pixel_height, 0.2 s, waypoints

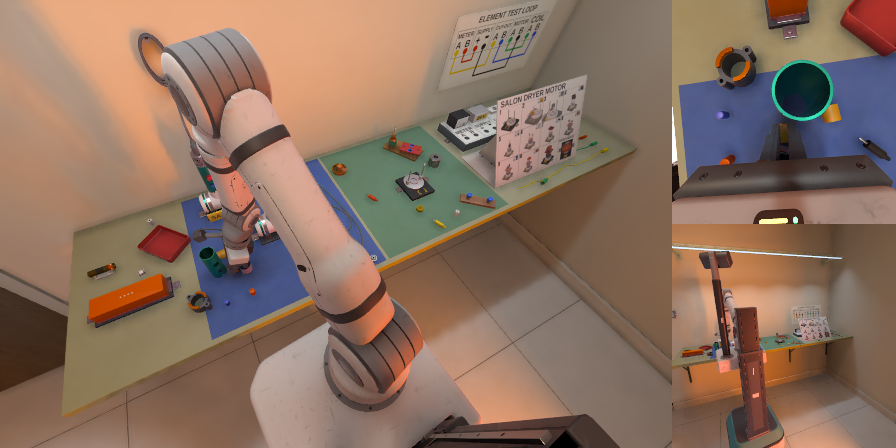R -298 725 387, -34 93 -15, -39 1 92, 10. Base. Head -31 53. Camera 751, 0 80 60, 100 0 0

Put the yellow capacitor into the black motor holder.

R227261057500502500490
